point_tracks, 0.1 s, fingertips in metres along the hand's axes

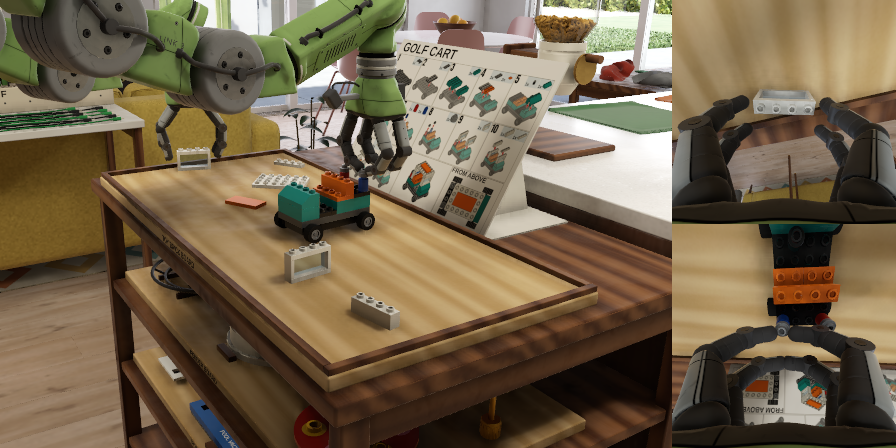R 58 -78 1131, -1 94 33, -59 -28 76, 10, tips 19 -14 131, 18 12 130, -18 6 129, -18 -6 129. L -285 -146 1454, -1 94 33, -96 8 -26, 78, tips 18 47 147, 18 -47 146, -18 -47 147, -18 47 147. Base. Camera 404, 1 -94 -34
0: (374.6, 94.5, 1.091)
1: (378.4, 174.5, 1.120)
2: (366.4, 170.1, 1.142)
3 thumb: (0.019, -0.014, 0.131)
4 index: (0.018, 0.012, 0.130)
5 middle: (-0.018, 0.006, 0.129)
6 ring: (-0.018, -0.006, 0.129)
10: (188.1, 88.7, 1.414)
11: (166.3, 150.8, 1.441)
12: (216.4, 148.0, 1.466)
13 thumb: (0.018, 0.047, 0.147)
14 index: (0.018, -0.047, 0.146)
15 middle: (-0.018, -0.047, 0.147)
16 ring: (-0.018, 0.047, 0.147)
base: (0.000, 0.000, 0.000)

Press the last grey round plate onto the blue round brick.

0: (374.5, 97.2, 1.091)
1: (376.2, 176.3, 1.124)
2: (368.1, 173.3, 1.139)
3 thumb: (0.019, -0.007, 0.127)
4 index: (0.018, 0.004, 0.126)
5 middle: (-0.018, -0.002, 0.124)
6 ring: (-0.018, 0.002, 0.124)
10: (188.1, 88.8, 1.414)
11: (166.2, 150.9, 1.441)
12: (216.5, 148.1, 1.467)
16 ring: (-0.018, 0.047, 0.146)
